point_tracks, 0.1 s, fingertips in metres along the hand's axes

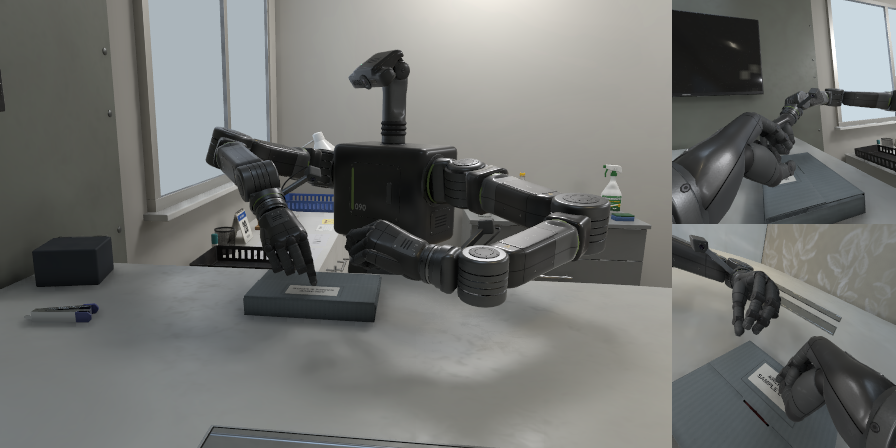R -43 96 926, 37 93 9, 19 3 -98, 0, tips 21 44 80, 17 48 125, 6 43 75, -10 40 66, -22 39 59. L 48 53 902, -48 32 82, 71 69 14, 16, tips 15 -31 124, 23 -62 125, 7 -62 126, -10 -40 66, -22 -39 60. Camera 346, 0 -98 -21
0: (284.2, 214.2, 0.915)
1: (309.4, 277.4, 0.936)
2: (311.0, 278.9, 0.916)
3 thumb: (0.021, 0.044, 0.080)
4 index: (0.017, 0.048, 0.125)
5 middle: (0.006, 0.043, 0.075)
6 ring: (-0.010, 0.040, 0.066)
7 little: (-0.022, 0.039, 0.059)
10: (404.5, 232.6, 0.804)
11: (370.6, 261.3, 0.905)
12: (355.8, 246.8, 0.900)
13 thumb: (0.015, -0.031, 0.124)
14 index: (0.023, -0.062, 0.125)
15 middle: (0.007, -0.062, 0.126)
16 ring: (-0.010, -0.040, 0.066)
17 little: (-0.022, -0.039, 0.060)

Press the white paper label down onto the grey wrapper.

0: (299.8, 215.2, 0.913)
1: (324.6, 278.6, 0.934)
2: (326.6, 280.1, 0.914)
4 index: (0.017, 0.049, 0.125)
6 ring: (-0.010, 0.040, 0.067)
7 little: (-0.022, 0.039, 0.060)
10: (432.2, 212.6, 0.793)
11: (394.9, 243.9, 0.894)
12: (380.0, 229.1, 0.889)
15 middle: (0.006, -0.062, 0.125)
17 little: (-0.021, -0.040, 0.059)
